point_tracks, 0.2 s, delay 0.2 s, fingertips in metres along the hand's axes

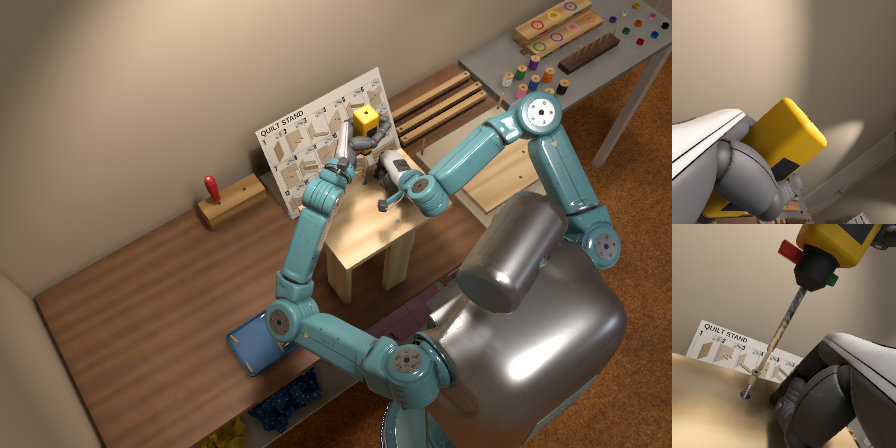R 101 -115 1471, -31 22 92, -16 -97 18, 0, tips 21 44 81, 17 51 125, 6 43 75. L 105 -217 1313, 91 -39 16, 42 77 -49, 0, tips 18 -38 119, 21 -51 121, 5 -43 119. Base. Camera 2397, -2 -51 -86
0: (397.1, 159.5, 1.360)
1: (377.6, 179.4, 1.469)
2: (376.1, 171.4, 1.473)
3 thumb: (0.021, 0.044, 0.081)
4 index: (0.017, 0.051, 0.125)
5 middle: (0.006, 0.043, 0.075)
10: (333.4, 142.6, 1.294)
11: (386.2, 125.2, 1.308)
12: (381.9, 118.9, 1.318)
13 thumb: (0.018, -0.038, 0.119)
14 index: (0.021, -0.051, 0.121)
15 middle: (0.005, -0.043, 0.119)
base: (0.000, 0.000, 0.000)

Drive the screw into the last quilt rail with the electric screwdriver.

0: (395.8, 161.7, 1.376)
1: (377.5, 182.2, 1.484)
2: (376.1, 174.4, 1.489)
4 index: (0.016, 0.055, 0.126)
10: (332.7, 142.5, 1.299)
11: (385.2, 125.3, 1.314)
12: (381.0, 119.0, 1.324)
13 thumb: (0.022, -0.058, 0.111)
14 index: (0.019, -0.032, 0.112)
15 middle: (0.005, -0.041, 0.118)
